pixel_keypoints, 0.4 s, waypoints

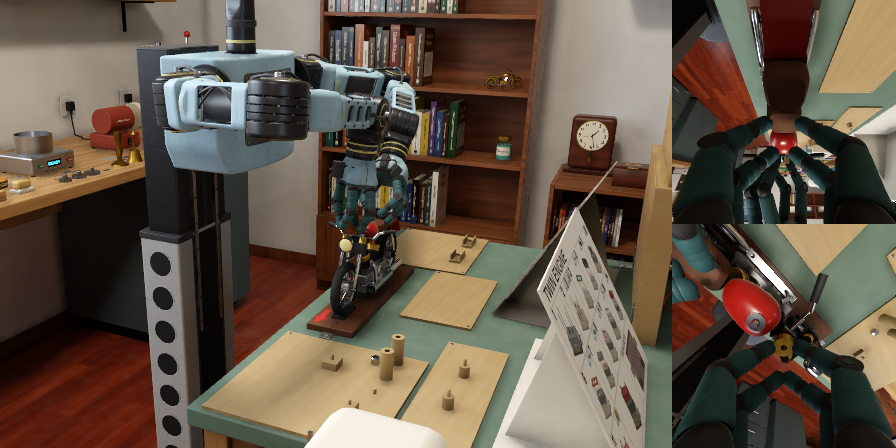R 28 0 1318, -14 96 24, 36 28 -89, 15, tips 18 -15 131, 19 15 131, -19 5 127, -19 -6 127. L 89 -19 1423, -26 91 -31, 92 13 -38, 21, tips 18 18 130, 19 -19 130, -19 -13 128, -19 13 128. Base. Camera 1370, 2 -96 -29

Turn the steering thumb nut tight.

R522410500512495499514499507t500511496i500484494m500495498r500505498 L553415501545490503534489499t500496500i498505500m500500500r500500500 B500500500
